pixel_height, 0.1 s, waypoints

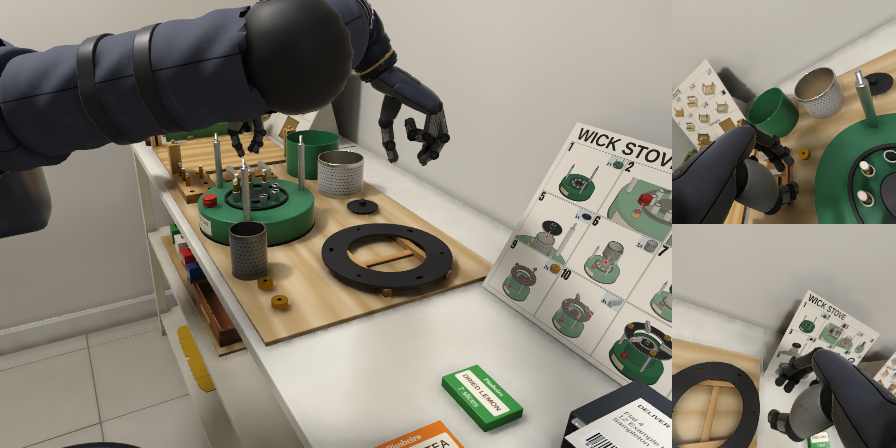R 114 253 771, -1 100 0, 100 1 3, 29, tips 15 24 125, 24 69 125, 6 69 126, -10 40 66, -21 39 60. L -185 355 1100, 2 100 3, -65 4 -76, 19, tips 15 -30 124, 24 -63 125, 6 -64 125, -10 -40 66, -22 -40 58. Base. Camera 479, 1 43 90, 100 -2 0

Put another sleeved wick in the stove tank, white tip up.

R408153226500500500499t500500500i500500500m500499500r500500500l500500500 L223148106502500498501t500500500i500500500r500499499l501501501 B500500500
